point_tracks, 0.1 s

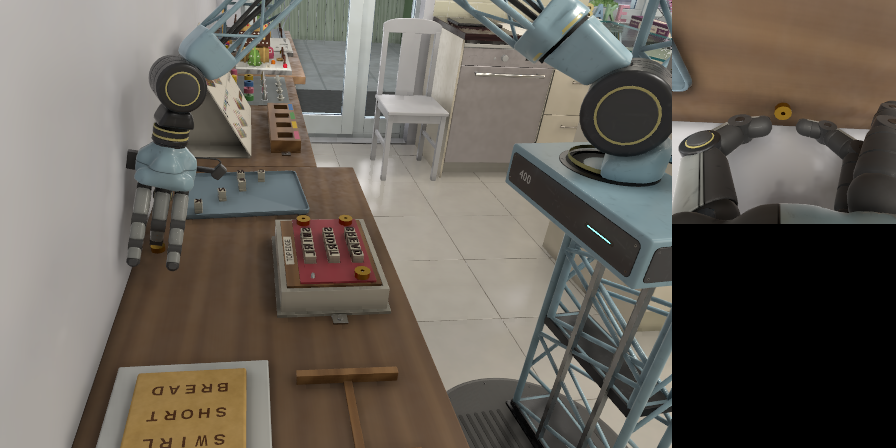R -325 20 979, -24 90 36, 23 41 -88, 29, tips 0 -27 158, 30 122 159, 0 25 160, -30 124 157. Base. Camera 545, 7 -87 -48
0: (164.7, 172.3, 0.937)
1: (157.2, 228.4, 1.001)
2: (155.5, 240.0, 0.958)
3: (0.000, -0.027, 0.158)
4: (0.030, 0.122, 0.159)
5: (0.000, 0.025, 0.160)
6: (-0.030, 0.124, 0.157)
base: (0.000, 0.000, 0.000)

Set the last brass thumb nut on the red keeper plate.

0: (165.1, 173.6, 0.937)
1: (157.5, 229.5, 1.002)
2: (155.8, 241.2, 0.958)
4: (0.030, 0.125, 0.157)
6: (-0.030, 0.124, 0.158)
